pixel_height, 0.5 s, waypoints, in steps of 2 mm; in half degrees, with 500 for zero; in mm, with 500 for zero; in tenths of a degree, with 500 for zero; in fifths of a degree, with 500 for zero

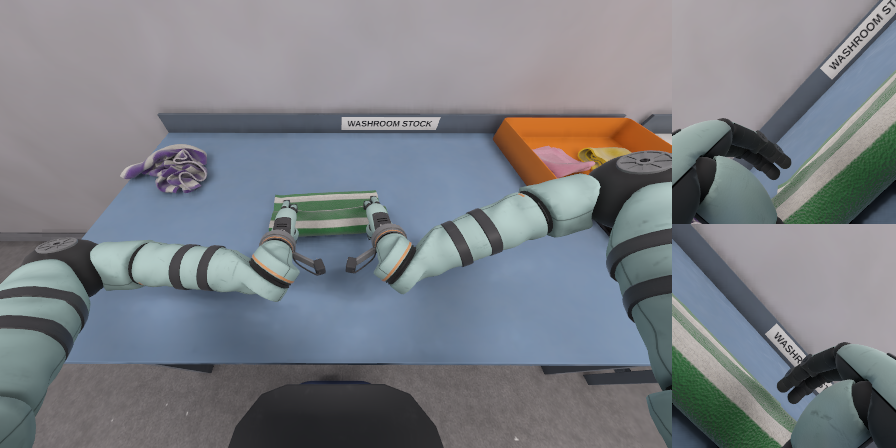R 81 434 337, -4 87 50, -6 -50 87, 58, tips 13 4 105, 18 75 105, 3 75 106. L -102 434 324, -3 87 50, 6 50 -86, 58, tips 13 -4 104, 18 -74 106, 3 -75 105. Base. Head 0 40. Camera 1278, 0 80 60, 100 0 0

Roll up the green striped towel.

R367223414500500500499t500500500i500500500 L294226415500500500501t500500500i500500500m500500500 B499500500 E499500
